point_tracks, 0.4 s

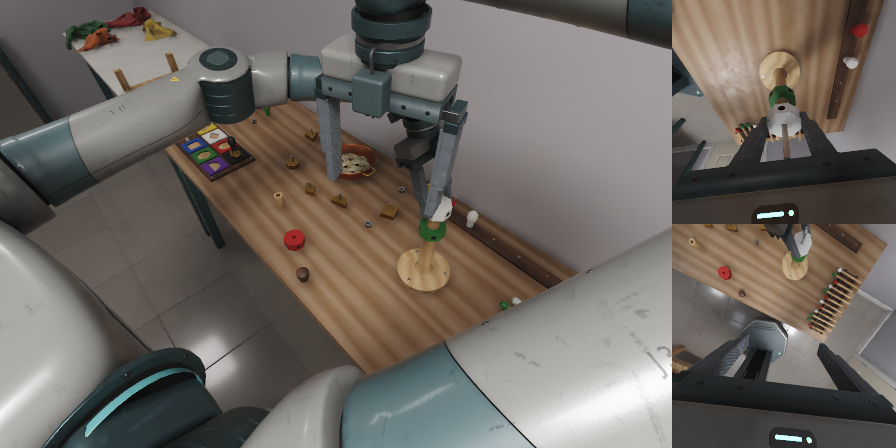R 58 -50 455, 5 68 74, 85 36 -39, 128. L 220 -42 774, 29 83 48, 76 -51 41, 58. Base. Camera 803, -5 -67 -74
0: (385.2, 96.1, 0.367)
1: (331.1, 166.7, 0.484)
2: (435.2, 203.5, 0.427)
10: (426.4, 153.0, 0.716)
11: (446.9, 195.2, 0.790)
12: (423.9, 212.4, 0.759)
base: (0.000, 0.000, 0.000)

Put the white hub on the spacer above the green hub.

0: (385.2, 96.3, 0.367)
1: (331.3, 166.8, 0.484)
2: (435.4, 203.6, 0.426)
10: (426.1, 154.5, 0.719)
11: (448.4, 195.0, 0.795)
12: (421.3, 215.3, 0.758)
